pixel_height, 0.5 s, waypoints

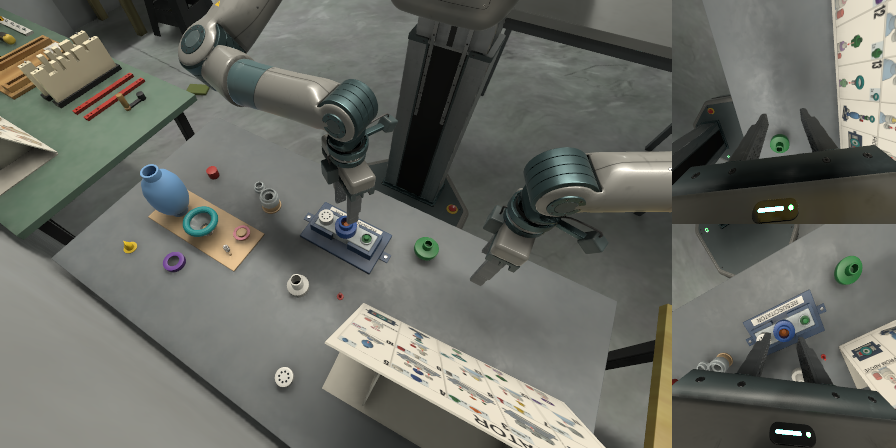R 9 581 391, 0 100 1, 42 1 -91, 49. L 279 592 259, 0 100 0, -52 0 -85, 60. Base. Camera 713, -2 86 52, 100 2 0

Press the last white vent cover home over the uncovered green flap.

R345205139501500500500 L483263121500500500500 B500500500
